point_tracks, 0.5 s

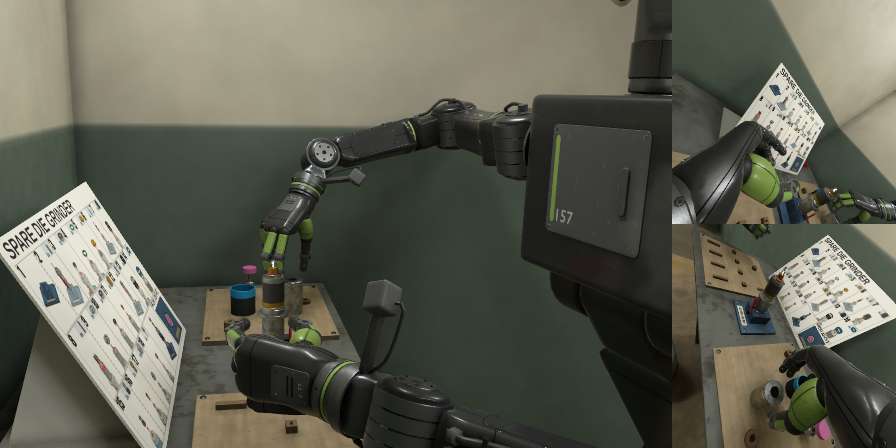R -83 83 1166, -1 98 21, -59 16 -79, 57, tips 15 11 124, 23 83 126, 6 84 125, -10 40 66, -22 40 59. L -73 111 694, -15 -21 97, 99 -1 15, 25, tips 15 -19 124, 15 -74 125, 7 -43 74, -10 -40 66, -21 -39 59. Base. Camera 415, 2 -98 -20
0: (289.8, 204.1, 1.141)
1: (303.2, 263.7, 1.197)
2: (276.1, 272.9, 1.136)
3: (0.015, 0.011, 0.124)
4: (0.023, 0.083, 0.126)
5: (0.006, 0.084, 0.125)
6: (-0.010, 0.040, 0.066)
7: (-0.022, 0.040, 0.059)
10: (275.0, 372.4, 0.578)
11: (288.8, 323.9, 0.697)
12: (247.9, 325.4, 0.691)
13: (0.015, -0.019, 0.124)
14: (0.015, -0.074, 0.125)
15: (0.007, -0.043, 0.074)
16: (-0.010, -0.040, 0.066)
17: (-0.021, -0.039, 0.059)
base: (0.000, 0.000, 0.000)

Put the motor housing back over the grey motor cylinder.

0: (289.8, 213.9, 1.146)
1: (300.5, 273.8, 1.196)
2: (279.5, 281.5, 1.147)
3: (0.015, 0.020, 0.125)
4: (0.023, 0.074, 0.126)
5: (0.006, 0.074, 0.126)
6: (-0.010, 0.040, 0.065)
10: (274.6, 372.6, 0.578)
11: (288.4, 324.1, 0.697)
12: (247.6, 325.6, 0.691)
14: (0.015, -0.075, 0.126)
